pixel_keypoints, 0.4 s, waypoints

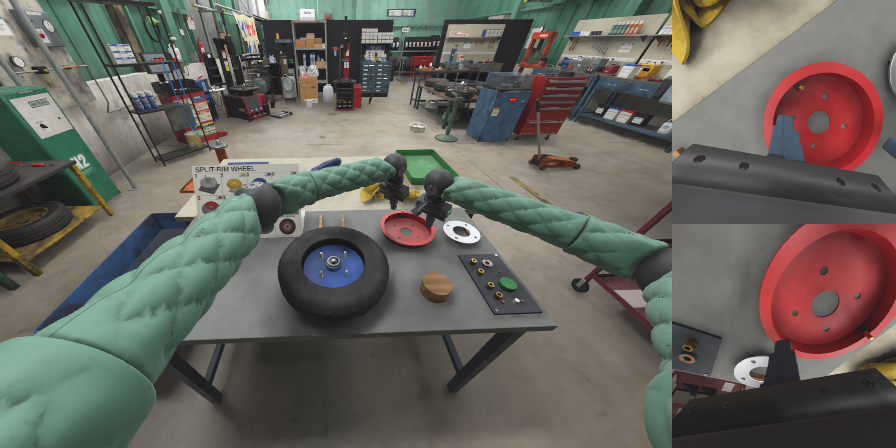R 362 0 867, 18 63 75, -70 -45 55, 0. L 247 -76 958, 19 63 75, 70 45 -55, 0. Base. Camera 1426, 0 -77 -63

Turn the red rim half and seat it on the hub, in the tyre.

R594471510594505506586500513 L556445507 B500500500
